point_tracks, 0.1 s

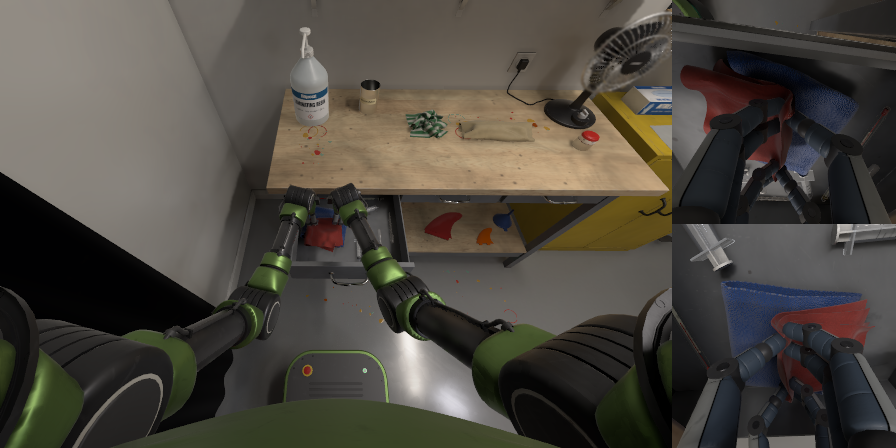R 5 -21 992, -10 52 85, 0 85 -53, 0, tips 0 -6 145, 12 7 145, -12 6 147. L -88 -17 996, 10 52 84, -2 -85 53, 0, tips 0 9 146, 12 -7 147, -12 -6 147. Base. Head 0 58. Camera 1638, 0 -53 -85
0: (339.9, 199.1, 0.890)
1: (336.2, 215.5, 0.997)
2: (336.2, 219.9, 0.986)
3: (0.000, -0.006, 0.145)
4: (0.012, 0.007, 0.145)
5: (-0.012, 0.006, 0.147)
10: (306.3, 200.1, 0.894)
11: (312.5, 216.5, 1.001)
12: (312.4, 220.8, 0.990)
13: (0.000, 0.009, 0.146)
14: (0.012, -0.007, 0.147)
15: (-0.012, -0.006, 0.147)
base: (0.000, 0.000, 0.000)
head: (0.001, 1.013)

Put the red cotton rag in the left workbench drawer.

0: (339.8, 198.2, 0.891)
1: (336.1, 214.2, 0.999)
2: (336.1, 219.8, 0.986)
3: (0.000, -0.016, 0.144)
4: (0.012, 0.017, 0.145)
5: (-0.012, 0.016, 0.145)
10: (306.3, 199.2, 0.895)
11: (312.5, 215.2, 1.003)
12: (312.3, 220.5, 0.990)
13: (0.000, 0.016, 0.143)
14: (0.012, -0.016, 0.146)
15: (-0.012, -0.016, 0.146)
